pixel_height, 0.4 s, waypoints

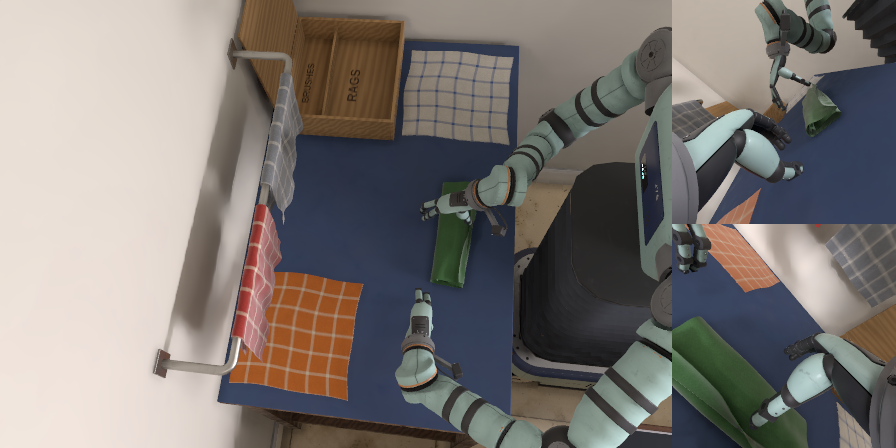R 130 1298 541, -4 100 1, -98 -4 17, 81, tips 13 -11 103, 18 89 104, 3 89 105. L 67 1318 345, 2 88 47, -3 48 -88, 29, tips 13 -19 104, 18 -60 105, 3 -60 105. Base. Camera 1364, -8 92 38, 100 9 0

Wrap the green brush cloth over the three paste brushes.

R438223054499500496500t500500500i500500500m500500500 L421306047500500500499t500500500i500500500m500500500 B500500500
